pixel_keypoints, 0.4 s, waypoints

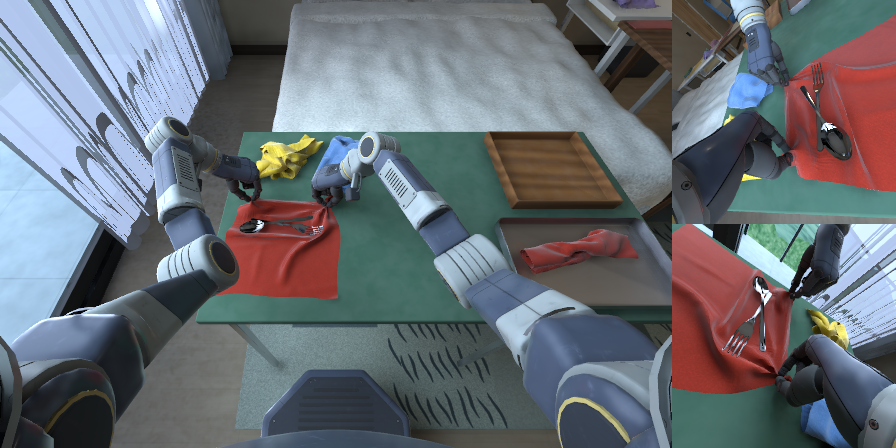R -23 -55 808, 0 56 83, -96 -24 16, 0, tips 16 41 121, 17 55 122, 6 44 64, -10 41 57, -22 41 52. L -224 -69 786, -1 56 83, -95 24 -18, 0, tips 15 -41 123, 16 -55 124, 6 -45 63, -10 -43 56, -22 -42 51. Base. Head 0 57. Camera 1452, 0 -56 -83

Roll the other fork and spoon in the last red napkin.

R488423502494471502487468502t502516495i502486495m500500499r500502498l500500500 L402409500t502486494i502514494m500500500r500500500l500500500 B500500500
